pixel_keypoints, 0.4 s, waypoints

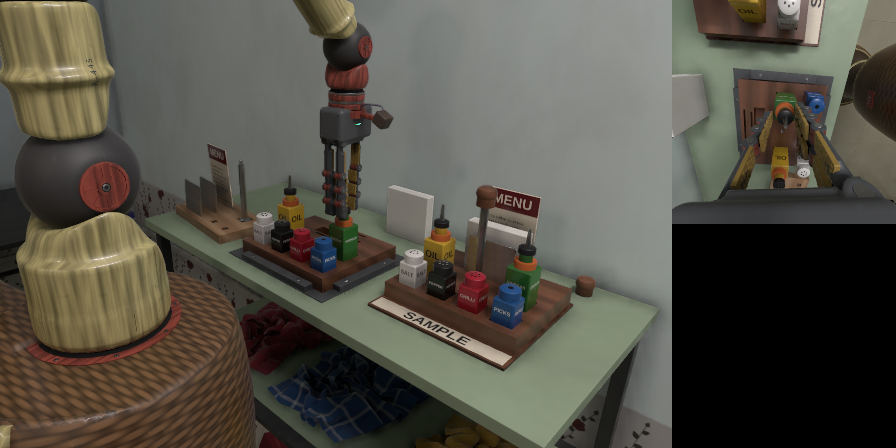R 16 -40 963, -1 93 37, -62 29 -73, 37. Base. Camera 460, 1 -93 -37

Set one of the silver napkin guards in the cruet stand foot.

R501331485510424485490433485 B500500500
